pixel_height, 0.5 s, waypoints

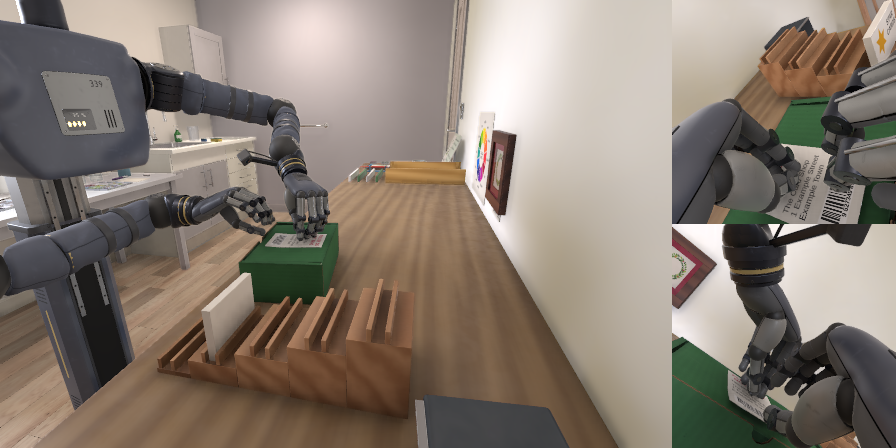R -155 215 663, 80 58 -14, 58 -81 -4, 18, tips 15 31 124, 21 63 126, 4 63 125, -12 64 121, -27 66 110. L -77 234 650, 2 95 -31, -52 28 81, 0, tips 15 -43 123, 21 -52 126, 4 -48 123, -12 -50 121, -27 -53 110. Camera 327, -1 31 95, 100 2 0

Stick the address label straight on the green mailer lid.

R260222142509506516522t500489500i500511500m500511500r500511500l500511499 L296227105501499502500t501497499i501504499m500500500r500499500l500500500
